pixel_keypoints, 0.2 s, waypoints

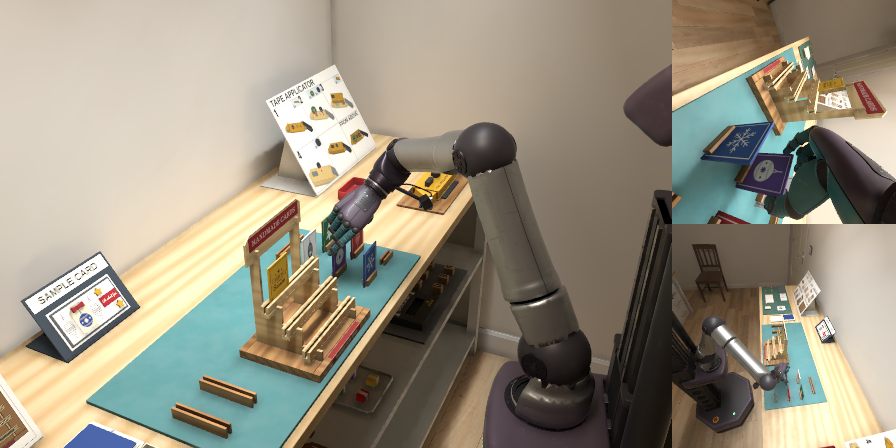R 9 42 1422, -47 63 62, -45 43 -78, 41, tips 15 8 125, 15 84 125, 6 44 68, -10 41 61, -22 40 55. Base. Camera 796, -2 -88 -47

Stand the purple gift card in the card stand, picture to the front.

R528452479506500476496514484t500504500i500496500m500500500r501499500l500500500 B500500500
